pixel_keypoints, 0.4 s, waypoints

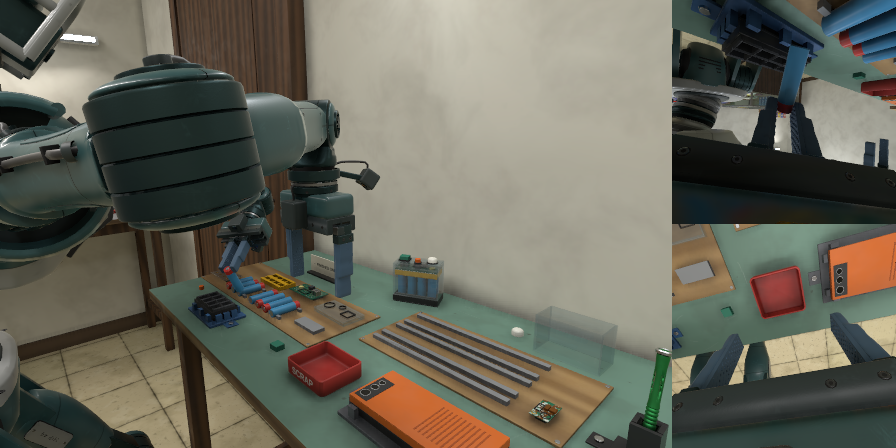R -25 75 564, 3 98 21, 62 15 -77, 99. L -226 89 846, -18 70 -69, 94 -10 -34, 17. Base. Camera 347, -3 -98 -21

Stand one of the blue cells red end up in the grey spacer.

R478451500 L407516505394558484381560476 B500500500
